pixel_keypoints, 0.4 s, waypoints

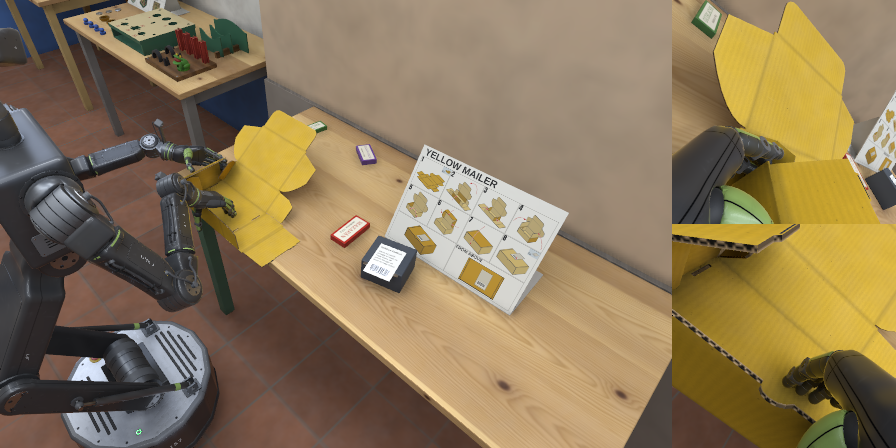R -384 -14 1454, 0 74 67, 68 -50 55, 92, tips 15 -6 124, 21 100 125, 4 102 125, -13 100 122, -28 100 105. L -423 -191 1539, 63 62 -47, -75 34 -57, 96, tips 21 11 122, 21 -106 124, 4 -107 125, -13 -105 122, -28 -104 102. Base. Camera 1808, 0 -72 -69

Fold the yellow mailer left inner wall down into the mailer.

R370448502362507499393479503t500500500i500500500m501499500r500499500l500501500 L356389508359422507388406500t488495500i500499500m500501501r501498499l500500500 B500500500
